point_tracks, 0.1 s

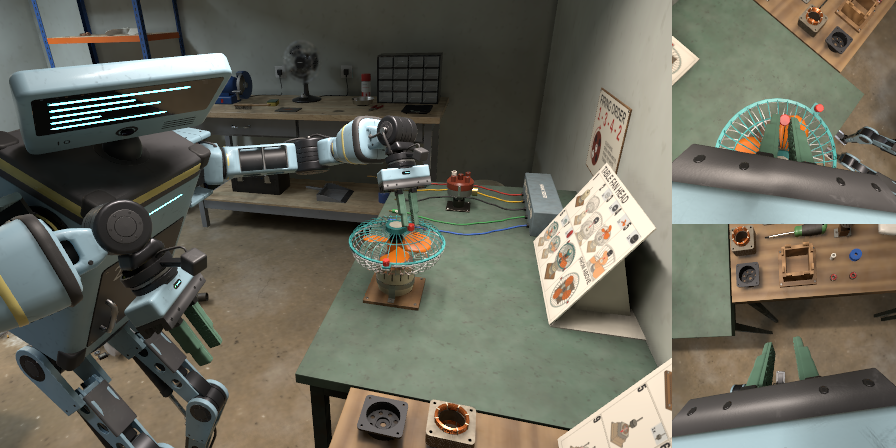R -184 176 644, 46 82 34, -13 44 -89, 27. L 168 -7 1021, 13 99 -8, -98 12 -14, 13. Base. Camera 1467, -4 -90 -43
0: (156.7, 281.0, 0.604)
1: (212.4, 335.5, 0.665)
2: (199.8, 357.8, 0.623)
10: (401.3, 168.2, 1.031)
11: (401.8, 220.9, 1.019)
12: (415.9, 219.1, 1.024)
base: (0.000, 0.000, 0.000)

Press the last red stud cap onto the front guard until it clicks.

0: (156.8, 281.0, 0.604)
1: (212.4, 335.6, 0.665)
2: (199.8, 357.9, 0.623)
10: (403.5, 159.3, 1.078)
11: (404.0, 209.2, 1.067)
12: (412.3, 208.6, 1.068)
